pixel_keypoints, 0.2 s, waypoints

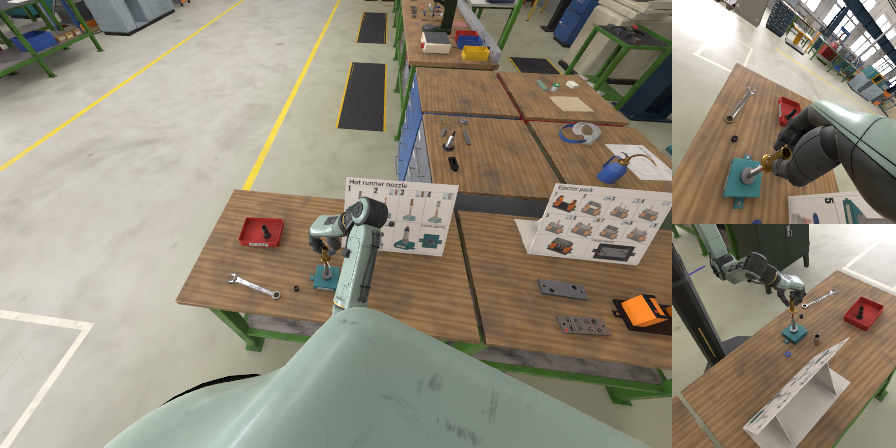R -35 83 831, 0 62 79, -88 -38 30, 12, tips 19 40 148, 31 71 150, 7 71 149, -14 52 67. Base. Head -62 52. Camera 926, 0 -62 -79

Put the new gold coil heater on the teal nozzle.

R487510524491544523486539519t501513496i499493498m500494498r499500501 B500500500 E502500
